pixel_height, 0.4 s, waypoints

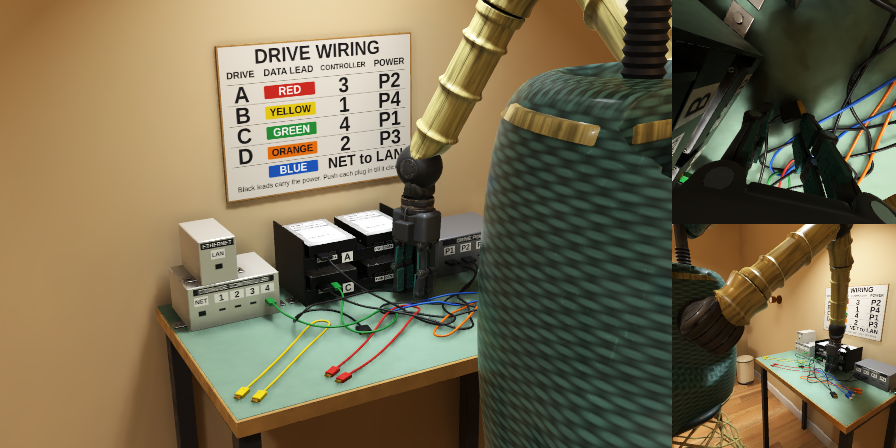R 132 587 1460, -6 100 -6, 74 0 -67, 36. Base. Camera 619, -1 30 95, 100 3 0

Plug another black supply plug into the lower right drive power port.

R413281036501500499518 B500500500
